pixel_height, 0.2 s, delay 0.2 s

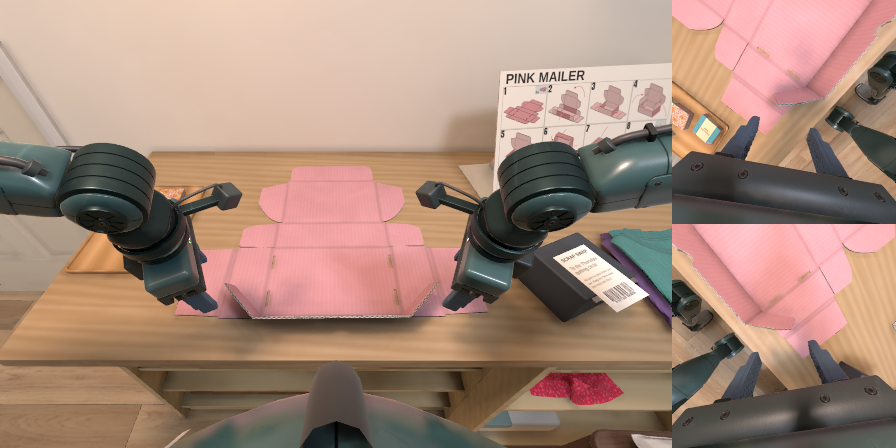R 174 373 265, -2 97 23, 40 -21 89, 66. L -190 374 262, 2 97 23, 39 20 -90, 66. Base. Head 0 45. Camera 503, 0 70 71, 100 0 0

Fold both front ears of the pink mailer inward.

R464301099497456487500 L195302097497544512500 B500500500
